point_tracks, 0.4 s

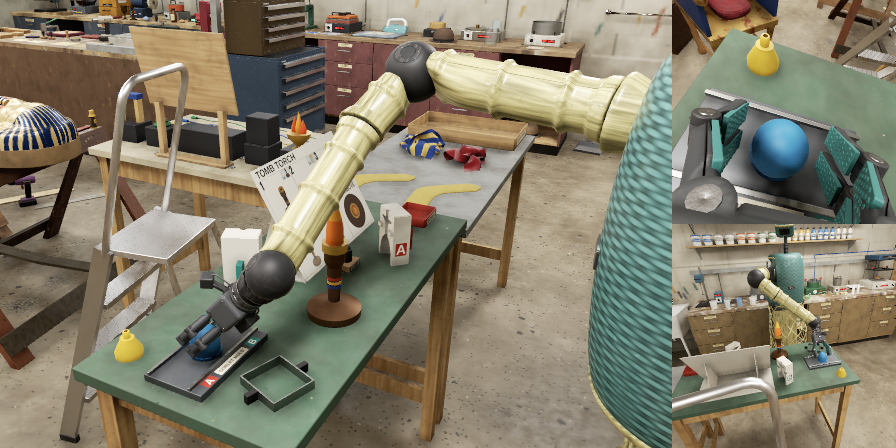R -259 211 1155, -63 53 57, 43 -37 82, 82. Camera 733, 1 -91 -41
0: (235.4, 302.9, 1.087)
1: (186.0, 344.9, 1.113)
2: (218.3, 318.0, 1.197)

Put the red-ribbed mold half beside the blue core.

0: (250.0, 265.1, 1.082)
1: (200.6, 310.0, 1.105)
2: (230.7, 284.8, 1.190)
